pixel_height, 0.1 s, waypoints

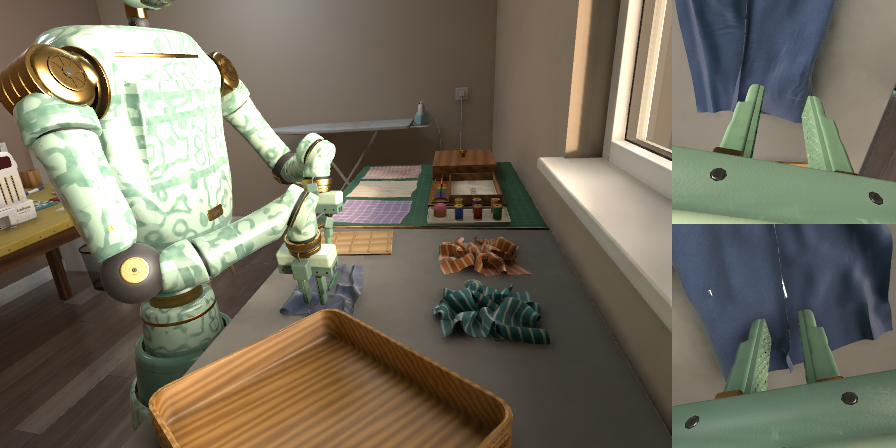R -79 431 800, 6 98 19, 96 0 -30, 24. L -70 371 953, -5 99 -15, -96 0 29, 32. Base. Camera 454, -3 33 95, 100 8 0

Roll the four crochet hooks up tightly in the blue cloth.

R314296023500500500500 L321239087501500500497 B500500500
